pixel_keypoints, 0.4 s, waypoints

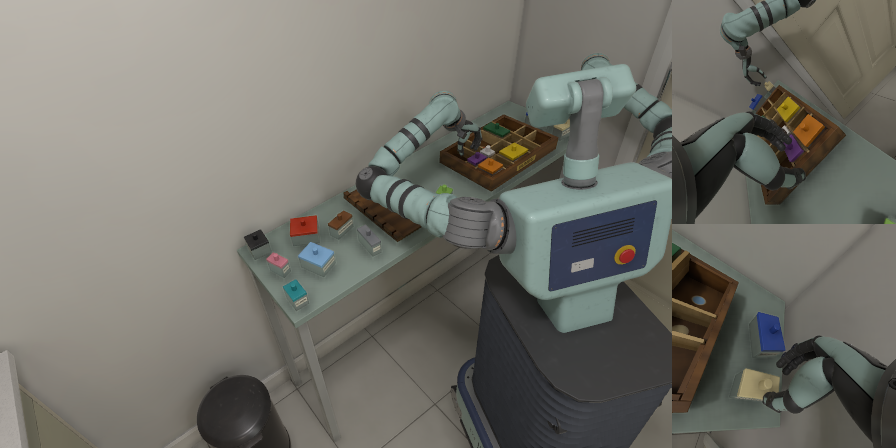R 788 -381 1562, 14 80 58, -6 -58 81, 35, tips 12 16 104, 20 64 105, 6 63 105. L 403 -228 1397, 12 72 68, -83 44 -32, 35, tips 13 -15 104, 20 -63 105, 6 -63 105. Base. Camera 978, -13 -72 -68

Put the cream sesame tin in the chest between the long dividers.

R733285504730339509724333500t501511500i500490500m500489500 L633335500622394499638381501t500500500i500500500 B500500500
